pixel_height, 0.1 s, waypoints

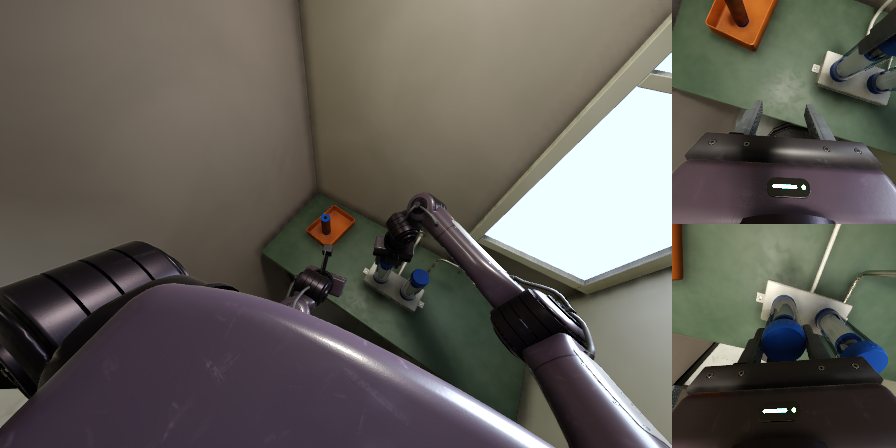R 170 689 318, 0 100 0, 97 0 -23, 53. L -14 675 264, 19 87 46, 93 -1 -37, 61. Base. Camera 849, 0 82 57, 100 0 0

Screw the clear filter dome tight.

R386261160500509500524 L331276174500501500500 B500500500
